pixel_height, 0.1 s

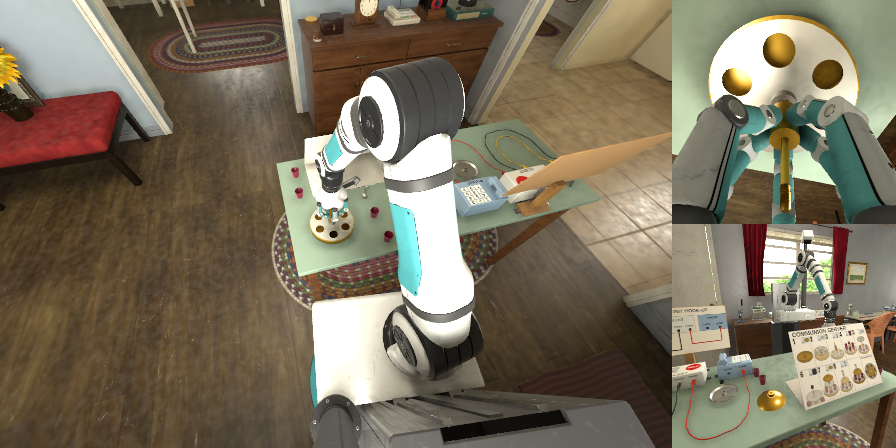R -13 750 511, 0 100 0, -39 0 -92, 17, tips 0 -16 145, 16 -6 145, 10 14 145, -10 13 146, -15 -5 145. Base. Camera 837, 0 85 53, 100 0 0

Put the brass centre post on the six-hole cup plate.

R331213082500500500485t500518489i476512482m484479482r519479480l526505482
